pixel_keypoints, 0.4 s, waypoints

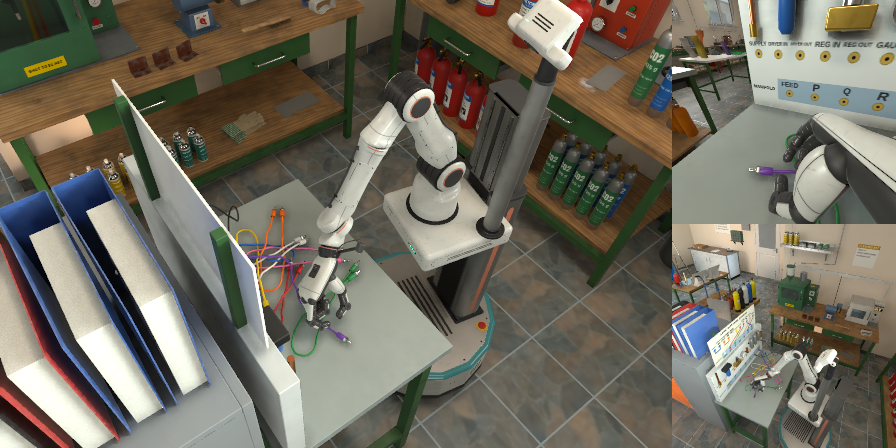R -5 284 1555, 35 86 37, -77 49 -42, 11, tips 24 43 154, 25 90 157, 9 62 105, -14 57 94, -31 55 84. Base. Camera 1409, 1 -64 -77

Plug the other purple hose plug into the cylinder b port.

R482601498500647499495654501t500504500i500494500m500500500r500500500l501500500 B500500500
